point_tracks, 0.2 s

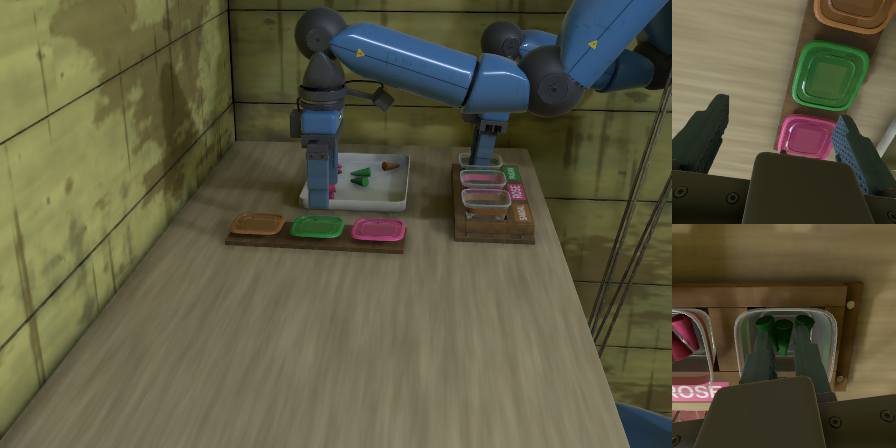R 265 -112 1529, -12 92 37, -6 -38 92, 21. L -18 -55 1229, 1 92 38, 12 -38 92, 94. Base. Camera 520, -1 -93 -38
0: (490.3, 99.0, 1.484)
1: (480.7, 165.8, 1.510)
2: (475.8, 159.0, 1.548)
10: (321.6, 106.9, 1.183)
11: (327.6, 173.4, 1.281)
12: (317.2, 199.3, 1.177)
base: (0.000, 0.000, 0.000)

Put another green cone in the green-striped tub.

0: (485.7, 82.2, 1.475)
1: (476.9, 150.5, 1.496)
2: (471.4, 142.7, 1.543)
10: (321.5, 106.9, 1.183)
11: (327.5, 173.4, 1.281)
12: (317.2, 199.3, 1.177)
